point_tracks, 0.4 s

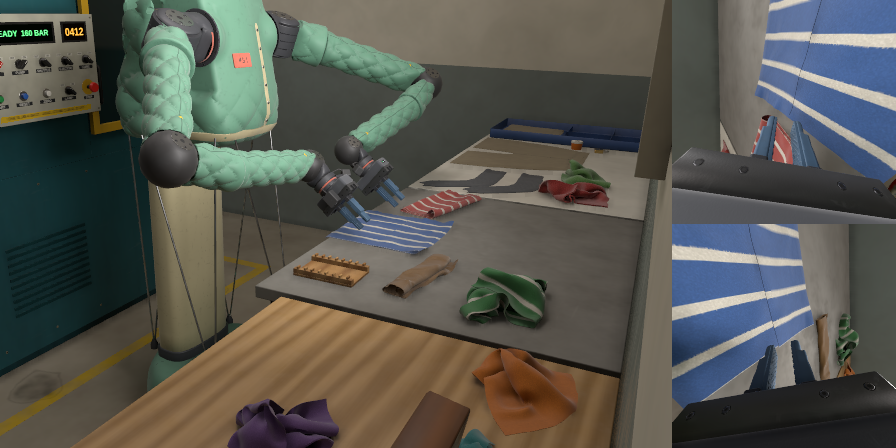R 69 -7 1700, 68 72 -13, 57 -64 -52, 21. L 181 -73 1899, 69 72 -13, -56 63 54, 21. Base. Camera 1393, 2 -95 -32
0: (330.3, 188.2, 1.717)
1: (356.6, 225.2, 1.711)
2: (365.7, 215.4, 1.690)
10: (368.0, 170.0, 1.914)
11: (391.9, 203.0, 1.910)
12: (400.3, 194.0, 1.888)
base: (0.000, 0.000, 0.000)

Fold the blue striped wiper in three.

0: (312.5, 188.6, 1.748)
1: (340.9, 223.0, 1.737)
2: (349.6, 210.5, 1.713)
10: (351.6, 169.9, 1.956)
11: (375.9, 201.2, 1.937)
12: (383.7, 190.0, 1.912)
